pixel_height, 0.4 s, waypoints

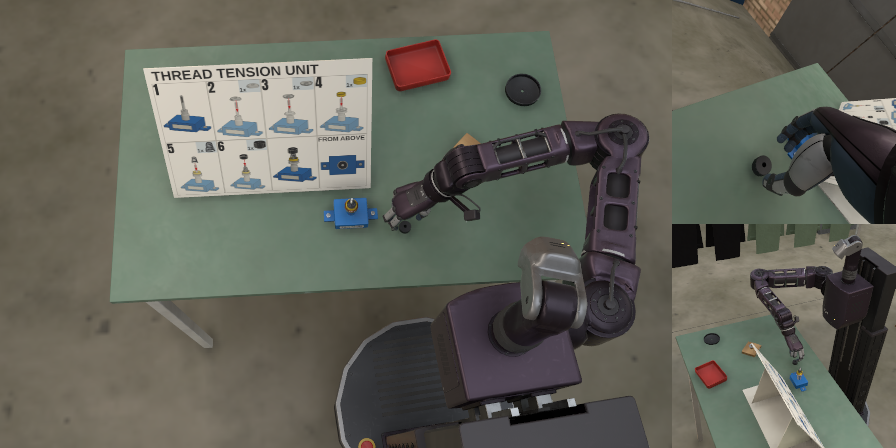R 151 1226 438, 0 100 0, -96 0 -28, 38, tips 12 13 105, 20 66 106, 5 62 104, -8 34 55, -18 33 50. Base. Camera 1278, 0 94 33, 100 0 0

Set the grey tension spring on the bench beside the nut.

R406219052500500500522t501476499i493523498m500475462r500500499l500500500 B500500500
